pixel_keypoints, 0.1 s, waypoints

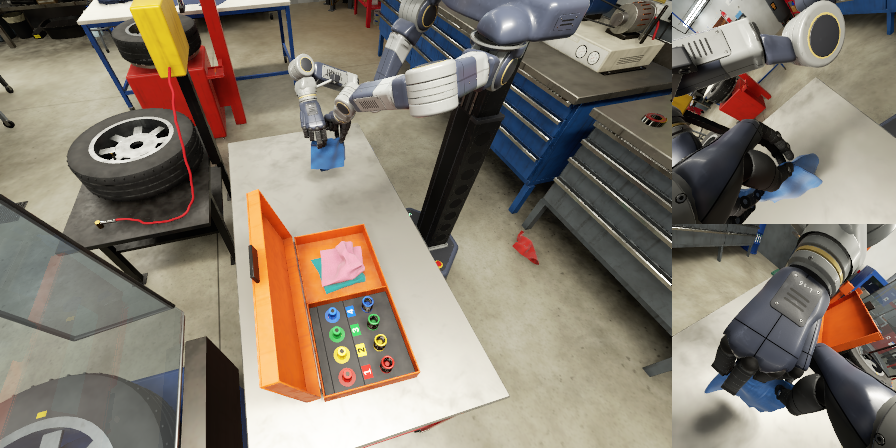R -54 -282 1053, 6 63 77, 25 74 -63, 0, tips 16 43 122, 23 57 124, 6 58 123, -10 43 56, -22 42 51. L 17 -298 1066, -4 63 77, 26 75 -60, 0, tips 16 -41 123, 24 -56 124, 6 -56 124, -10 -43 56, -22 -42 51. Base. Camera 817, -1 -63 -77

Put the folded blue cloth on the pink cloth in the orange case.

R480330500483375500484380500t502518492i498491496m500492496r500500500l501500500 L506324500505374500503369500t502480491i498509497m499510495r500500500l500500500 B503523500
